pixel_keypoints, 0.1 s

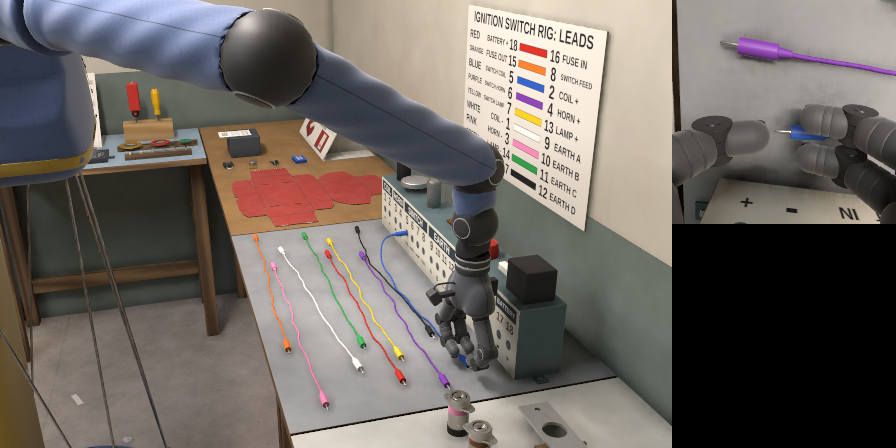R 235 243 1287, 1 93 37, -33 -35 88, 19, tips 0 -21 159, 15 20 160, -15 20 160. Base. Camera 737, -2 -93 -37

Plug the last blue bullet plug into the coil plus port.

R635626506638723504625704507t500500500i500501500m500500500 B500500500
